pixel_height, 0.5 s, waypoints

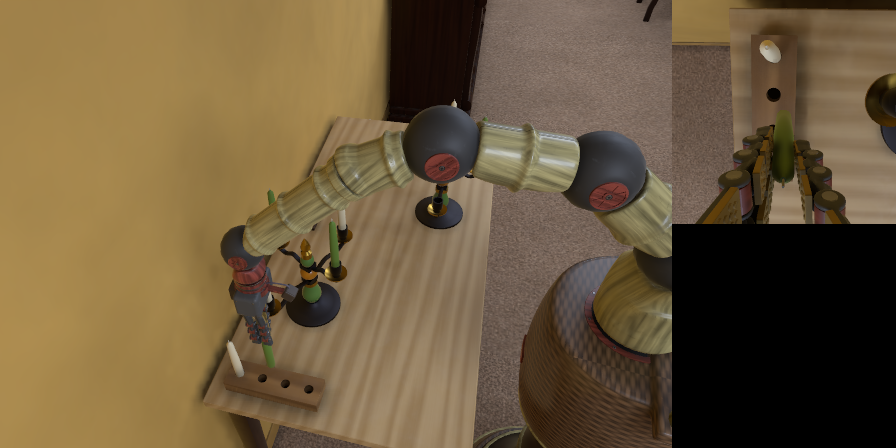R -210 957 642, -1 100 0, 21 0 98, 16. Base. Camera 1177, -4 70 71, 100 5 0

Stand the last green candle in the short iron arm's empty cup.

R340285269500513499497 B500500500
